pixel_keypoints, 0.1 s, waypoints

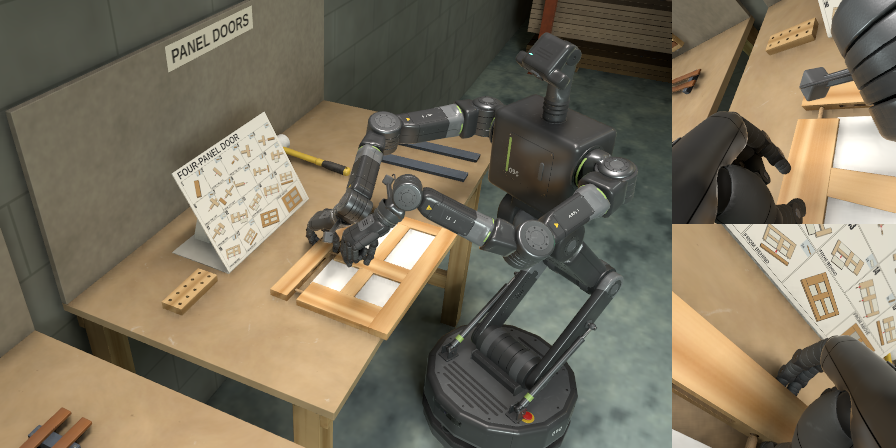R -34 57 1829, 7 66 75, -84 -36 40, 44, tips 12 12 124, 23 70 125, 7 71 125, -10 43 56, -22 42 51. L 53 90 1585, -1 82 57, 99 -9 14, 14, tips 15 -26 124, 15 -68 125, 6 -43 74, -10 -40 66, -22 -39 60. Base. Camera 1100, 1 -82 -57

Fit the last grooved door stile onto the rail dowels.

R484491502495538504480528501t505530495i498483495m499483494r500500500l501499501 L522493500527554499516555500t500500500i499499500m500500500l500500500 B500500500
